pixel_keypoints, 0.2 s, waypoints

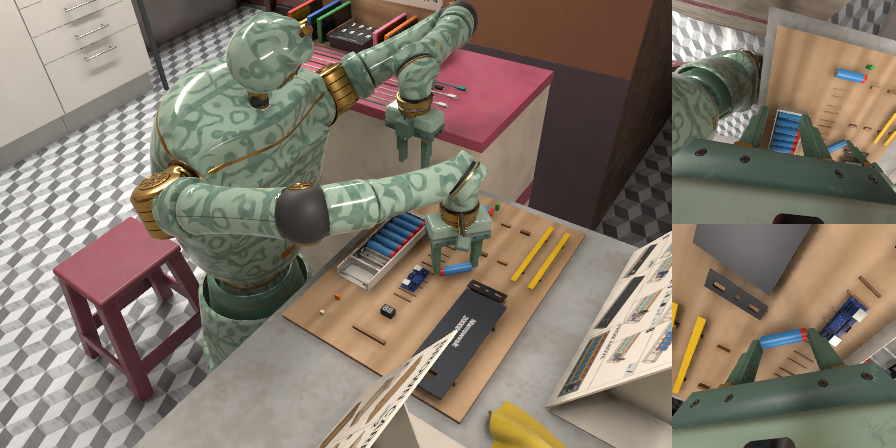R 232 76 1121, 9 74 66, -98 17 -6, 64. L 163 -136 1212, 8 74 66, 77 38 -52, 44. Base. Camera 851, -8 -75 -66

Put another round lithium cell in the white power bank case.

R621480493635546493600555494 B500500500
